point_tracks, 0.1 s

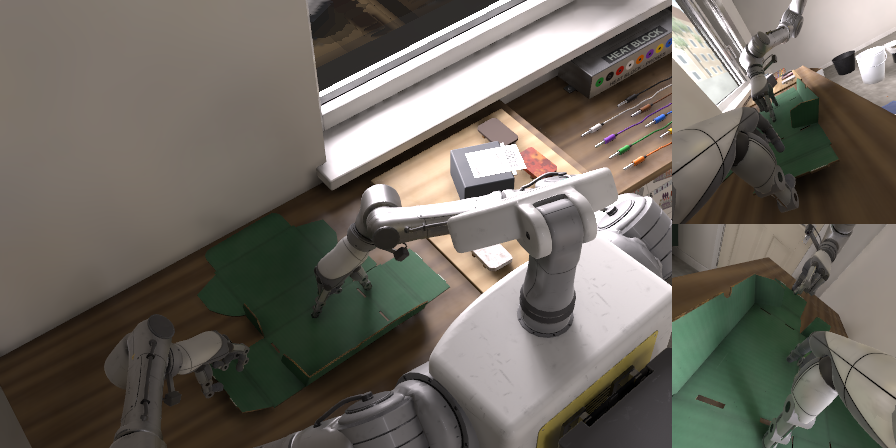R 12 156 1975, 7 65 76, -89 39 -25, 75, tips 9 -12 132, 16 112 134, 6 47 81, -10 43 71. L -197 289 1834, 33 58 74, -69 69 -23, 23, tips 15 -22 123, 18 -74 124, 7 -47 80, -11 -43 72. Base. Camera 2383, -8 -65 -75
0: (337.1, 263.3, 1.884)
1: (361.7, 290.1, 1.987)
2: (320.2, 309.1, 1.963)
3: (0.009, -0.012, 0.132)
4: (0.016, 0.112, 0.134)
5: (0.006, 0.047, 0.081)
6: (-0.010, 0.043, 0.071)
10: (203.1, 345.1, 1.745)
11: (222.6, 384.4, 1.829)
12: (238.7, 368.1, 1.839)
13: (0.015, -0.022, 0.123)
14: (0.018, -0.074, 0.124)
15: (0.007, -0.047, 0.080)
16: (-0.011, -0.043, 0.072)
base: (0.000, 0.000, 0.000)

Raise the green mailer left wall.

0: (339.8, 270.4, 1.899)
1: (361.5, 298.5, 1.999)
2: (327.1, 315.1, 1.979)
3: (0.012, 0.006, 0.136)
4: (0.021, 0.098, 0.138)
6: (-0.010, 0.043, 0.072)
10: (209.2, 337.1, 1.743)
11: (233.5, 372.1, 1.831)
12: (244.0, 361.0, 1.836)
13: (0.018, -0.036, 0.120)
14: (0.017, -0.074, 0.124)
15: (0.006, -0.047, 0.080)
16: (-0.011, -0.043, 0.071)
